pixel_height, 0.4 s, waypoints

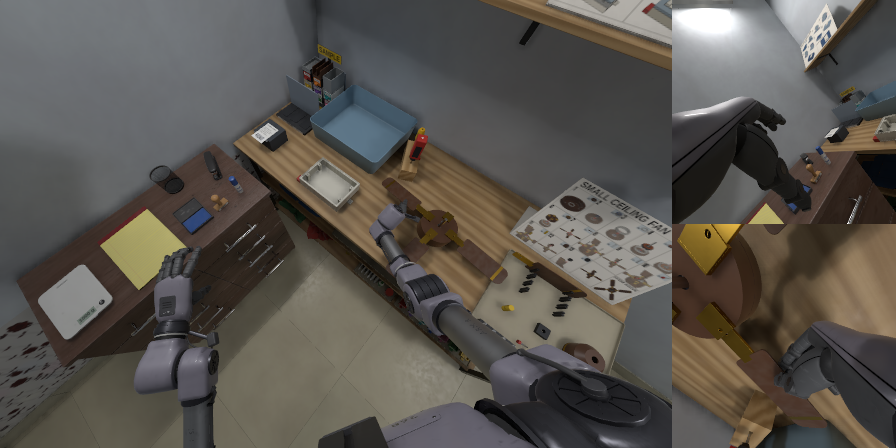R 297 846 476, 50 22 84, -8 98 -21, 0, tips 15 41 124, 21 53 125, 5 52 125, -12 43 56, -28 40 51. L -355 587 128, -10 71 70, 10 71 -70, 96, tips 15 12 123, 26 -105 124, 5 -106 125, -16 -106 122, -40 -102 103. Base. Head -18 66. Camera 915, 0 91 41, 100 0 0

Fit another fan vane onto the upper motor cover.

R405203069500500500500t505534481i498476487m500483490r500500500l500499500 L200269328t500500500i500500500m500500500 B500500500 E501500
